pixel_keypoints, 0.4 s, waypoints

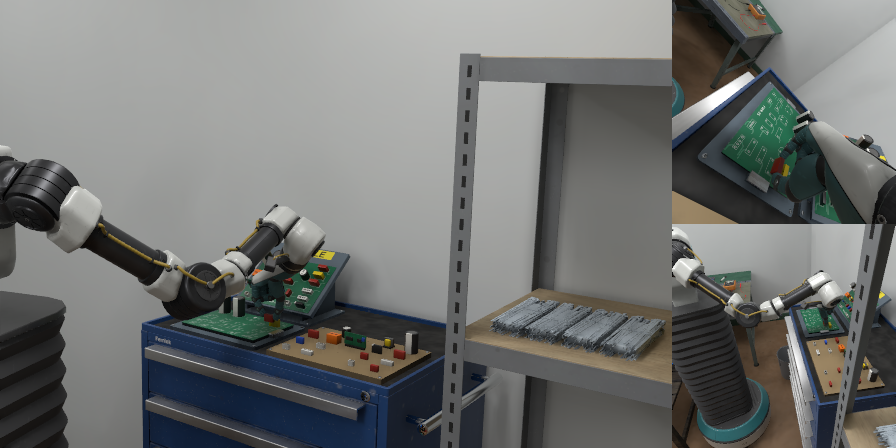R -151 204 1930, 4 94 33, -82 -15 55, 11, tips 15 30 124, 16 67 125, 6 45 64, -10 42 58, -21 41 52. Base. Camera 590, 3 -98 -18

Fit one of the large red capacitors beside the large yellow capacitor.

R428564505435637507428634504t500506499i500495498m500500500r500500500l501500501 B500500500
